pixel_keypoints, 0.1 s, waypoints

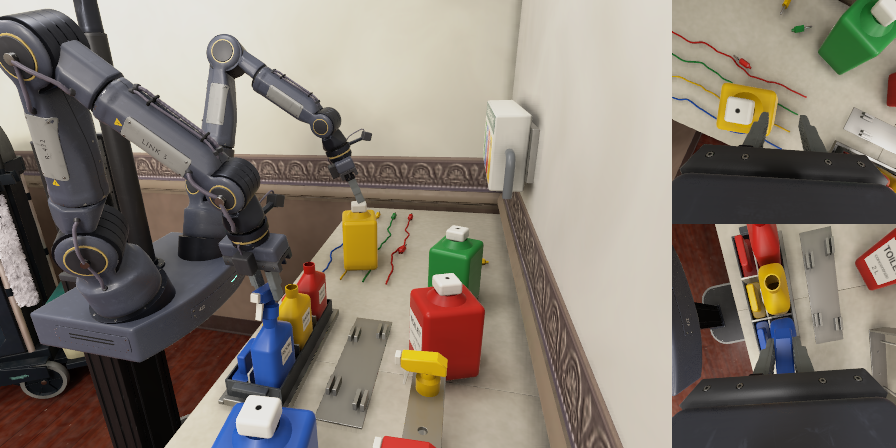R -122 123 756, 16 82 55, 92 8 -38, 23. L 64 -80 1168, 41 84 35, 8 35 -93, 43. Base. Camera 593, -4 -93 -35

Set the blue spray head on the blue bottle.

R413526491428600491437602503 L505400500 B500500500
